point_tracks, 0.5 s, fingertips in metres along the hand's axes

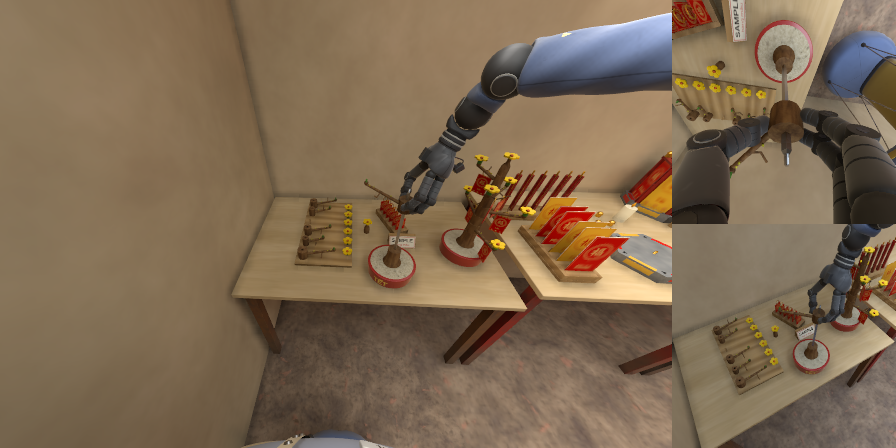R 211 -68 664, -40 73 56, 7 63 -77, 35, tips 0 -29 176, 15 30 178, -15 28 178. Base. Head 3 41. Camera 720, 0 -75 -66
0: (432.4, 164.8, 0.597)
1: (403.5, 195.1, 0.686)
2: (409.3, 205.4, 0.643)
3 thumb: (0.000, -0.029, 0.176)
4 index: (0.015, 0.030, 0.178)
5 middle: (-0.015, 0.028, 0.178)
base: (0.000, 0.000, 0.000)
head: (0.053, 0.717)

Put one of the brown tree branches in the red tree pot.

0: (422.0, 199.5, 0.670)
1: (397.6, 224.2, 0.752)
2: (401.2, 232.1, 0.722)
3 thumb: (0.000, -0.015, 0.172)
4 index: (0.015, 0.018, 0.175)
5 middle: (-0.015, 0.019, 0.175)
